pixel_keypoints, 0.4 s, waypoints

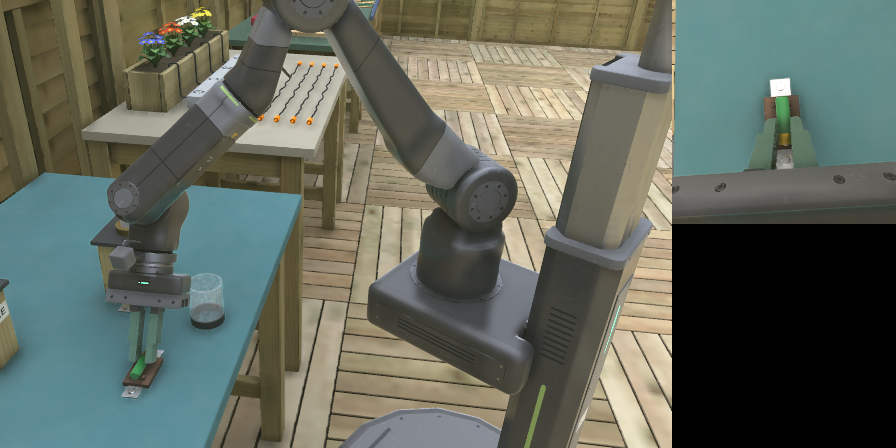R -286 192 875, -9 100 -3, -99 -9 8, 13. Base. Camera 628, 4 -88 -48

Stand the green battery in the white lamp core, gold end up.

R310502454314615507293613498 B500500500
